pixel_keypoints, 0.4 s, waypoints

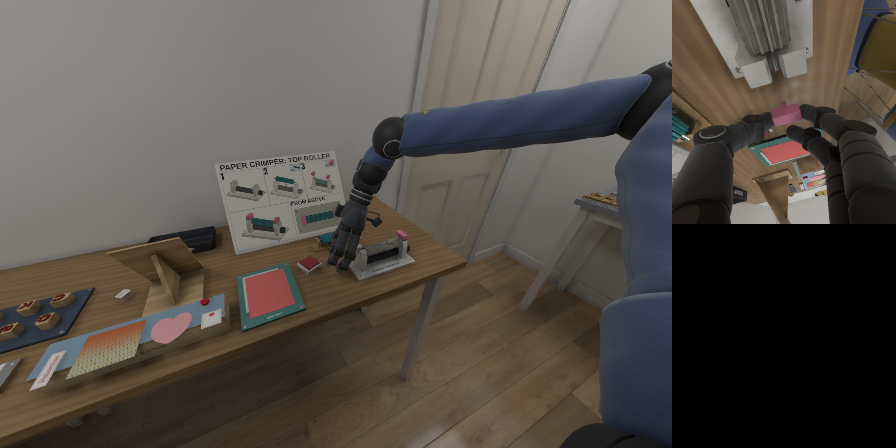R -4 100 633, -36 90 24, 15 31 -94, 21, tips 0 -23 176, 15 28 178, -15 14 175. Base. Head -15 31. Camera 472, 0 -85 -52

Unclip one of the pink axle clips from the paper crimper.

R513509524497561509498567537t500512495i500482494m500499500 B500500500
